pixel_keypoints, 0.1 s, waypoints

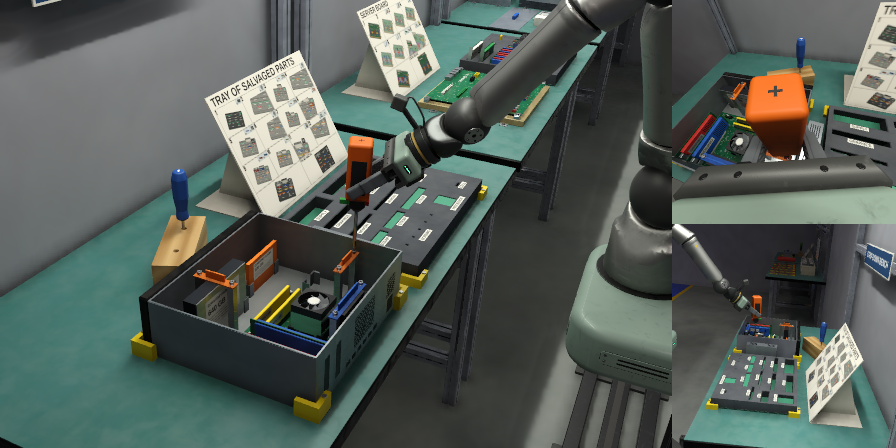R 35 -67 1306, -82 46 34, 9 -48 87, 42. Base. Camera 800, 3 -87 -49

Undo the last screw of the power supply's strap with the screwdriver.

R576391501518453504520433498
